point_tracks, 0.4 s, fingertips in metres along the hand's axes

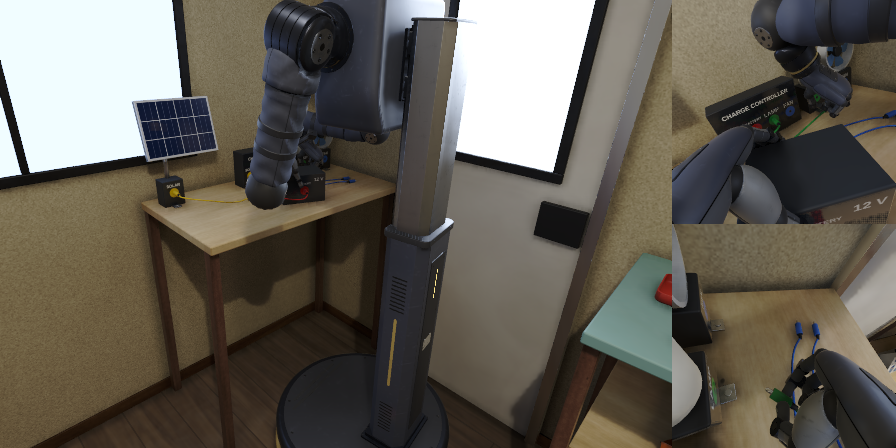R -107 -209 1652, -29 75 60, 96 23 16, 0, tips 19 37 105, 19 57 108, 7 45 62, -10 43 56, -22 42 51. L -146 -159 1444, 23 68 70, 48 54 -69, 96, tips 18 10 124, 25 -107 124, 7 -103 126, -10 -112 118, -29 -104 102. Base. Camera 1319, 3 -92 -40
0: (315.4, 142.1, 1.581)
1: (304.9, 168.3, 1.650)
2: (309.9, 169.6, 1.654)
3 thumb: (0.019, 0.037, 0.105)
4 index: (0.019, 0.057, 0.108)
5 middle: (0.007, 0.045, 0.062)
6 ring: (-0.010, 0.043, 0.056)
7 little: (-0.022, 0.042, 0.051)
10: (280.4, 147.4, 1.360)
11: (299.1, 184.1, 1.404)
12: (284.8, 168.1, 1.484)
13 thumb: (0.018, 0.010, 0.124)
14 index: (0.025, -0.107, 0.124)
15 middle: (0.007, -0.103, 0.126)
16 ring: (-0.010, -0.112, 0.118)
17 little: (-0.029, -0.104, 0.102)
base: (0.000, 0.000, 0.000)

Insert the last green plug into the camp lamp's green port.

0: (317.1, 141.8, 1.591)
1: (306.7, 167.8, 1.661)
2: (311.7, 169.1, 1.664)
3 thumb: (0.023, 0.062, 0.087)
4 index: (0.025, 0.031, 0.086)
6 ring: (-0.011, 0.042, 0.056)
10: (275.1, 147.6, 1.357)
11: (293.7, 183.2, 1.406)
12: (280.1, 169.1, 1.476)
13 thumb: (0.017, -0.050, 0.120)
14 index: (0.021, -0.075, 0.128)
15 middle: (0.004, -0.087, 0.126)
16 ring: (-0.012, -0.107, 0.120)
17 little: (-0.028, -0.102, 0.103)
